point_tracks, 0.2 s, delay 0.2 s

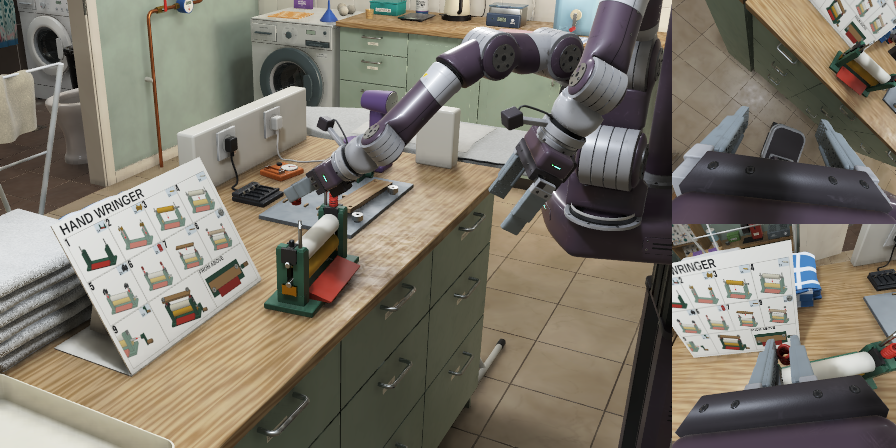R -81 -65 1615, -75 37 55, 42 -37 83, 20. L 261 -27 1238, -47 74 48, -1 -55 84, 94. Base. Camera 836, 0 -92 -40
0: (339.5, 166.0, 1.549)
1: (289.7, 193.9, 1.599)
2: (299.0, 187.1, 1.632)
10: (552.4, 143.3, 1.180)
11: (498.5, 186.2, 1.285)
12: (512.7, 225.5, 1.190)
base: (0.000, 0.000, 0.000)

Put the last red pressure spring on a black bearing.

0: (334.2, 192.4, 1.534)
1: (285.0, 218.8, 1.586)
2: (289.2, 215.0, 1.603)
10: (552.3, 143.1, 1.181)
11: (498.4, 186.0, 1.286)
12: (512.5, 225.4, 1.190)
